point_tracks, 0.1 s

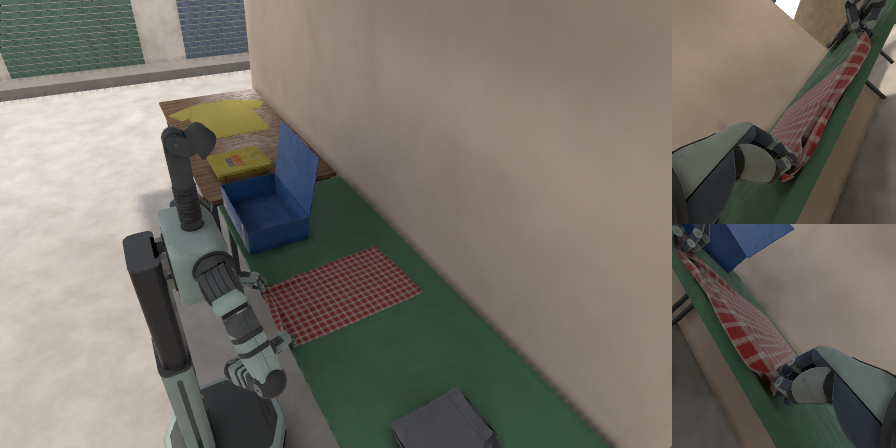R -173 441 1602, 32 49 81, 60 -76 22, 0, tips 17 46 101, 21 51 107, 4 41 103, -10 39 102. L -309 278 1818, 47 71 53, -88 39 27, 0, tips 10 -45 101, 17 -45 105, 2 -48 106, -11 -41 102. Base. Camera 1330, 2 -80 -59
0: (273.8, 333.8, 1.505)
1: (286.3, 345.4, 1.600)
2: (289.7, 340.9, 1.605)
3: (0.017, 0.046, 0.101)
4: (0.021, 0.051, 0.107)
5: (0.004, 0.041, 0.103)
6: (-0.010, 0.039, 0.102)
10: (244.1, 271.2, 1.755)
11: (258.9, 290.6, 1.821)
12: (262.9, 289.0, 1.816)
13: (0.010, -0.045, 0.101)
14: (0.017, -0.045, 0.105)
15: (0.002, -0.048, 0.106)
16: (-0.011, -0.041, 0.102)
base: (0.000, 0.000, 0.000)

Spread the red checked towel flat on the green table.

0: (273.5, 334.2, 1.506)
1: (285.9, 345.8, 1.601)
2: (289.4, 341.3, 1.605)
3: (0.016, 0.062, 0.090)
4: (0.016, 0.028, 0.097)
5: (0.004, 0.037, 0.101)
10: (243.7, 271.5, 1.755)
11: (258.4, 291.0, 1.821)
12: (262.4, 289.3, 1.816)
13: (0.016, -0.062, 0.091)
14: (0.017, -0.029, 0.097)
15: (0.004, -0.040, 0.101)
